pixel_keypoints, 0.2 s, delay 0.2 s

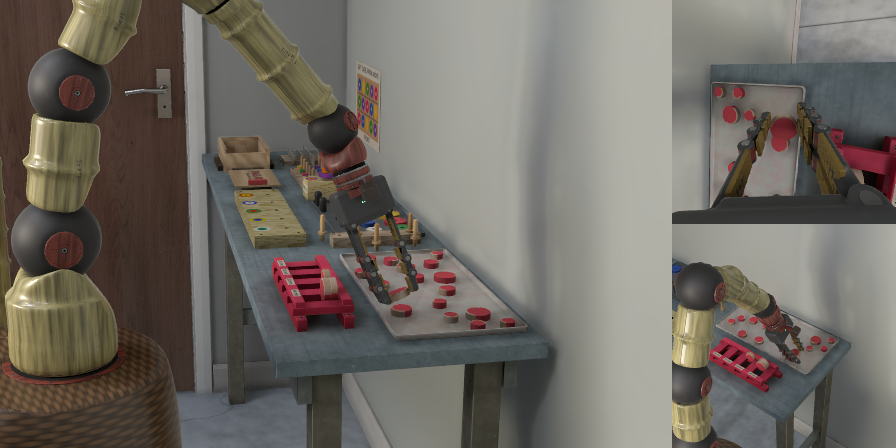R 99 101 1610, 37 92 8, -90 38 -21, 39. Base. Camera 600, 1 -96 -27

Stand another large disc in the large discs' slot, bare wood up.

R493492508548561509530588499 B500500500
